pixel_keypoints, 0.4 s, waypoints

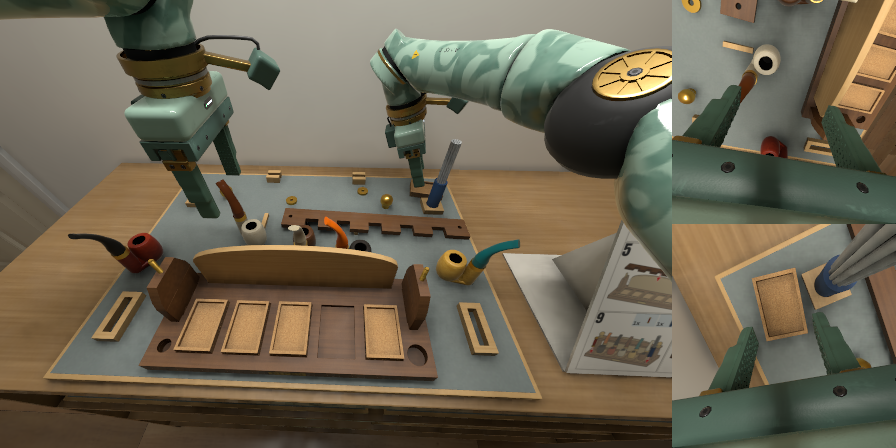R 175 -109 522, 36 69 62, -22 71 -66, 53. L -153 -51 328, 0 68 73, -3 73 -68, 78. Base. Camera 371, 0 -68 -73

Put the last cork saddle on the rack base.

R568362547578423538578452542 L343296502 B500500500
